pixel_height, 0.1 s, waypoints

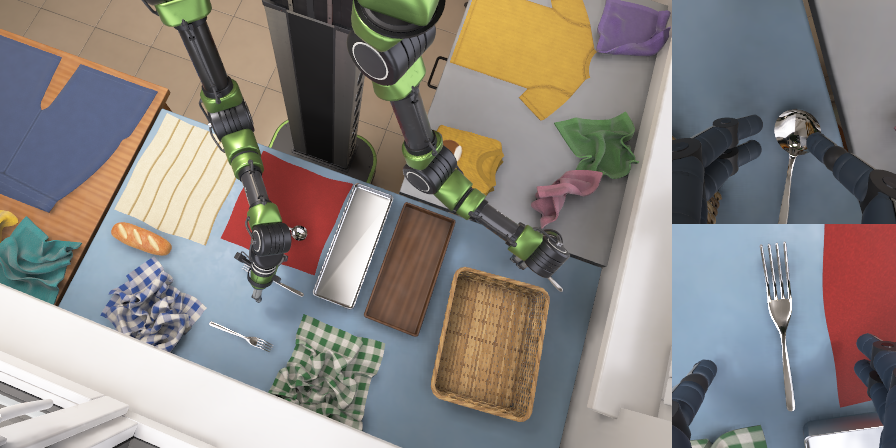R -174 1208 134, 0 100 0, 45 0 89, 115, tips 0 -66 147, 12 67 148, -12 66 148. L 554 1226 208, 0 100 0, 73 0 69, 36, tips 0 27 145, 12 -26 147, -12 -26 147. Base. Camera 1268, 1 97 23, 100 -1 0

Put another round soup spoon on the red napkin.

R269277052500500500469t500516499i500482499m500482499 L524252041500500500499t500499500i500500500m500500500 B500500500
